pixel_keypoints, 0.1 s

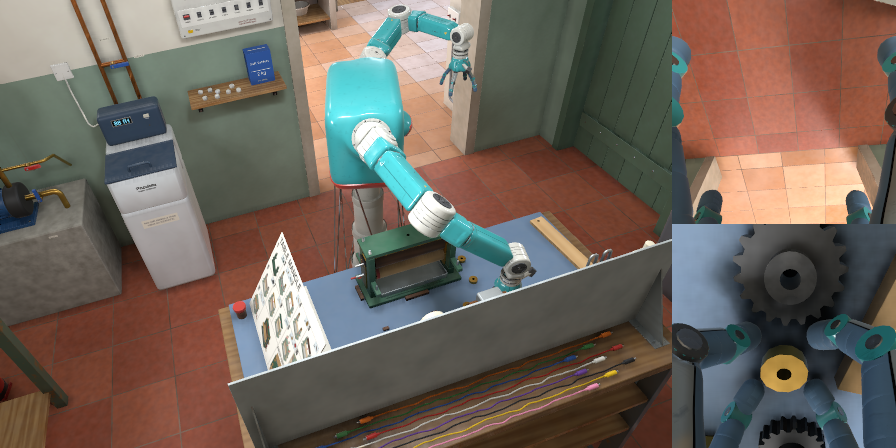R 509 251 1543, 7 72 69, -27 68 -68, 41, tips 0 -27 123, 27 0 123, 0 27 123, -27 0 123. L 501 -568 2082, 9 74 67, -54 60 -58, 126, tips 0 73 123, 73 0 123, 0 -73 123, -73 0 123. Base. Camera 1292, -8 -73 -67

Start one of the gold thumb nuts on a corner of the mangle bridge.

R671583500666611498665631502t500504500i495500500m500496500r504500500 L622251500t500501500i501500500m500500500r500500500 B500500500
